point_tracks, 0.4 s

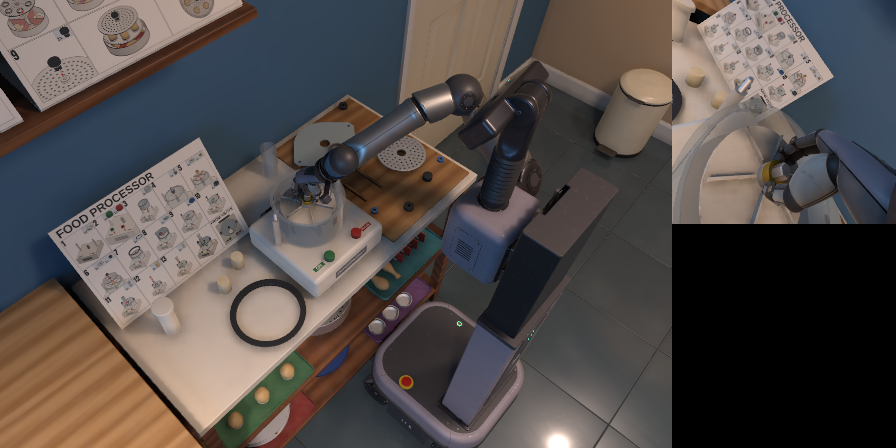R -73 -66 1408, 0 60 80, -88 -38 29, 22, tips 12 21 104, 20 56 105, 5 56 106, -8 36 47. Base. Camera 1257, 0 -61 -80
0: (304.2, 164.3, 1.313)
1: (313.6, 199.9, 1.402)
2: (299.2, 193.8, 1.414)
3: (0.012, 0.021, 0.104)
4: (0.020, 0.056, 0.105)
5: (0.005, 0.056, 0.106)
6: (-0.008, 0.036, 0.047)
base: (0.000, 0.000, 0.000)

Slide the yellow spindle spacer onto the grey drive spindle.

0: (304.4, 164.5, 1.313)
1: (314.7, 200.5, 1.402)
2: (298.5, 193.6, 1.416)
3: (0.012, 0.017, 0.104)
4: (0.021, 0.059, 0.105)
5: (0.005, 0.059, 0.106)
6: (-0.008, 0.035, 0.047)
